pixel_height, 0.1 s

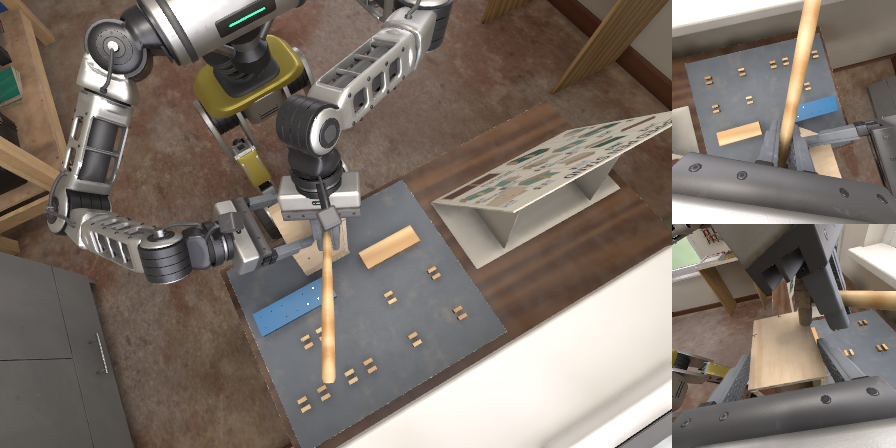R -108 556 214, 76 48 44, 50 -1 -86, 86. L -44 531 166, 4 91 -40, -100 4 -1, 12. Base. Camera 806, -6 94 34, 100 6 0

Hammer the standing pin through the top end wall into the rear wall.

R293219249500500500493 L327242271500500499488 B500500500
